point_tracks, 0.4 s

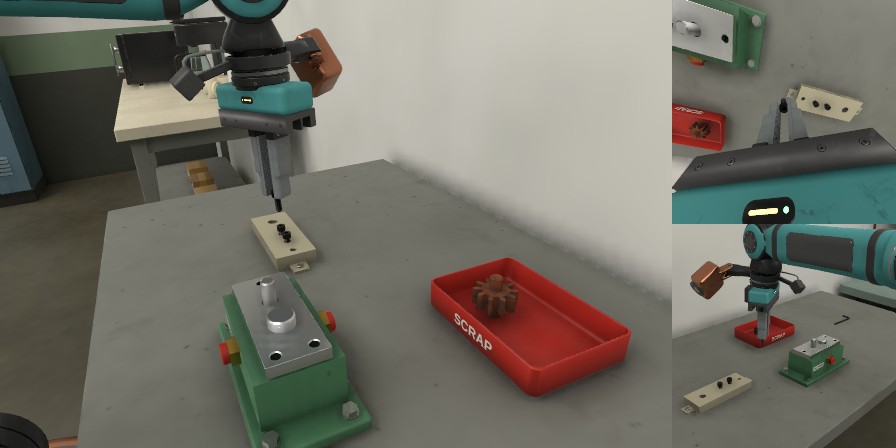R -74 -46 553, 7 91 42, -78 -21 59, 12. Camera 323, -7 -91 -42
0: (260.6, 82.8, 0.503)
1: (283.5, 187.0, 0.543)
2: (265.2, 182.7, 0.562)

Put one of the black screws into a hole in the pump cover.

0: (246.5, 84.6, 0.449)
1: (271.5, 196.1, 0.501)
2: (253.4, 199.1, 0.497)
